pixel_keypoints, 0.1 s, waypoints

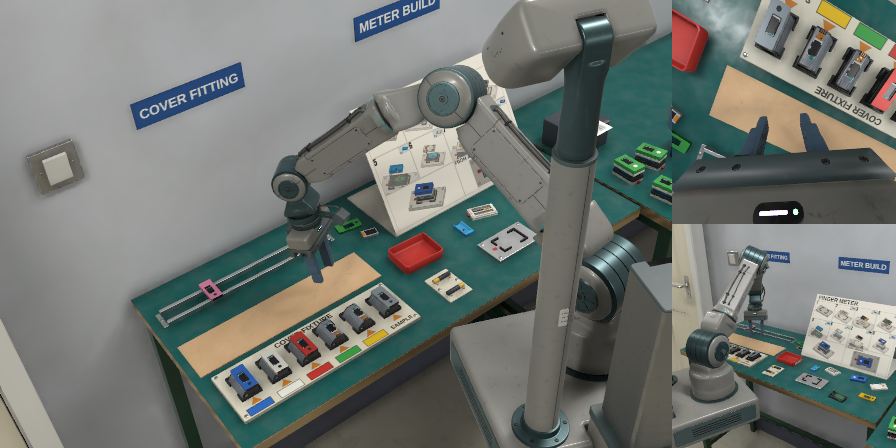R -27 91 1638, 24 79 56, -39 61 -69, 42. Base. Camera 1174, -8 -77 -63

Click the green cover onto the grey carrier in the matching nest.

R475450553498494556502520554 B500500500
